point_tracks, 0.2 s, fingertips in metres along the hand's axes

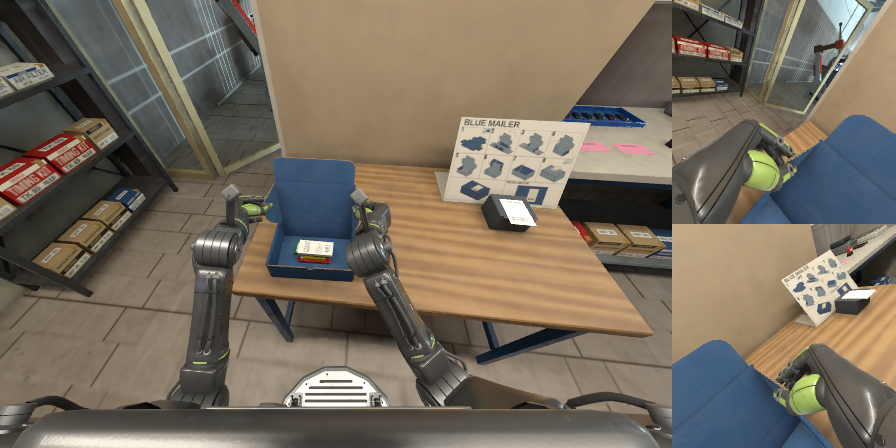R 61 -42 599, -43 -25 86, 88 -34 34, 0, tips 16 39 124, 22 54 126, 4 51 124, -12 50 121, -28 49 109. L -188 -51 607, 53 -19 82, 79 45 -41, 0, tips 20 -39 124, 28 -53 126, 5 -51 124, -12 -52 121, -28 -49 109. Base. Head 0 50. Camera 623, 0 -64 -77
0: (386.1, 217.6, 0.495)
1: (354.6, 208.3, 0.595)
2: (360.9, 205.9, 0.602)
3 thumb: (0.016, 0.039, 0.124)
4 index: (0.022, 0.054, 0.126)
5 middle: (0.004, 0.051, 0.124)
6 ring: (-0.012, 0.050, 0.121)
7 little: (-0.028, 0.049, 0.109)
10: (223.8, 210.5, 0.508)
11: (268.0, 205.8, 0.603)
12: (263.1, 202.8, 0.612)
13 thumb: (0.020, -0.039, 0.124)
14 index: (0.028, -0.053, 0.126)
15 middle: (0.005, -0.051, 0.124)
16 ring: (-0.012, -0.052, 0.121)
17 little: (-0.028, -0.049, 0.109)
base: (0.000, 0.000, 0.000)
head: (0.000, 0.872)

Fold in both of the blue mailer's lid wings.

0: (371.9, 219.1, 0.489)
1: (347.4, 207.5, 0.595)
2: (354.3, 205.8, 0.600)
3 thumb: (0.018, 0.063, 0.113)
4 index: (0.020, 0.035, 0.118)
5 middle: (0.005, 0.046, 0.122)
6 ring: (-0.012, 0.049, 0.121)
10: (236.4, 213.4, 0.501)
11: (275.5, 205.5, 0.602)
12: (269.7, 203.0, 0.608)
13 thumb: (0.019, -0.064, 0.112)
14 index: (0.019, -0.035, 0.118)
15 middle: (0.005, -0.049, 0.123)
16 ring: (-0.012, -0.051, 0.120)
17 little: (-0.028, -0.050, 0.109)
